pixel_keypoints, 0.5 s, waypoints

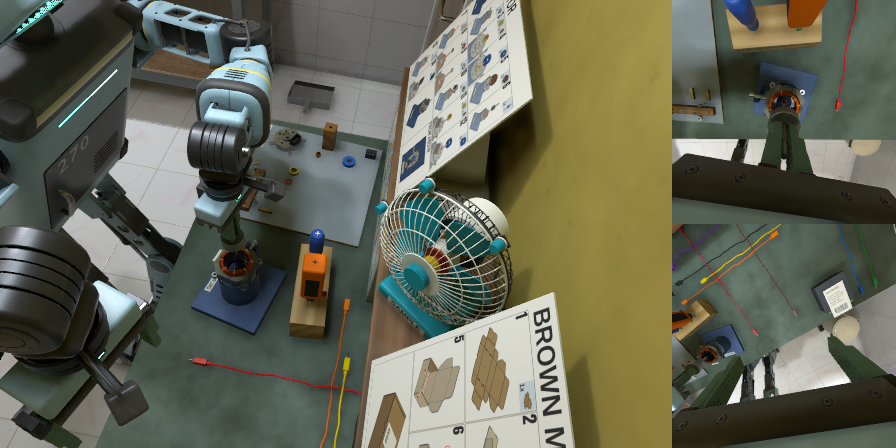R -237 169 495, -9 59 80, -45 69 -56, 110. L -189 12 845, -9 59 80, -37 73 -57, 8. Base. Camera 943, 9 -59 -81

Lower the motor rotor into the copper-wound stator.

R234672498316660499229825499 L390465538394531537399519532 B500500500
